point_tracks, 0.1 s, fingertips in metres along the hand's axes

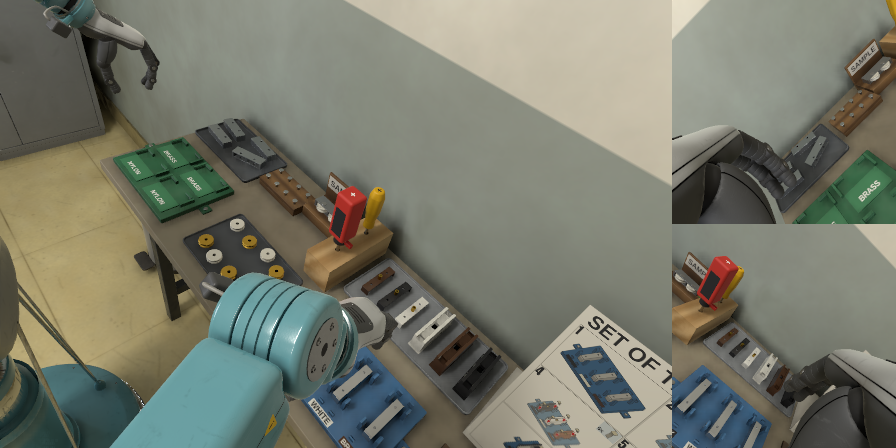R -1 157 473, -17 69 71, 76 -37 54, 96, tips 15 -12 123, 21 106 124, 4 106 125. L -394 -271 793, -17 69 71, -76 37 -54, 42, tips 15 -18 124, 24 -75 126, 6 -75 125. Base. Camera 706, 17 -69 -71
0: (355.7, 302.4, 0.388)
1: (293.3, 389.2, 0.442)
2: (370.4, 333.9, 0.504)
3 thumb: (0.015, -0.012, 0.123)
4 index: (0.021, 0.106, 0.124)
5 middle: (0.004, 0.106, 0.125)
10: (118.0, 17.7, 0.708)
11: (113.6, 85.4, 0.776)
12: (146.9, 79.5, 0.810)
13 thumb: (0.015, -0.018, 0.124)
14 index: (0.024, -0.075, 0.126)
15 middle: (0.006, -0.075, 0.125)
base: (0.000, 0.000, 0.000)

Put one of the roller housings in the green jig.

0: (356.2, 302.4, 0.388)
1: (293.7, 389.2, 0.442)
2: (370.7, 333.9, 0.504)
10: (118.5, 17.8, 0.708)
11: (113.9, 85.4, 0.776)
12: (147.2, 79.5, 0.810)
14 index: (0.024, -0.076, 0.126)
base: (0.052, -0.022, 0.014)
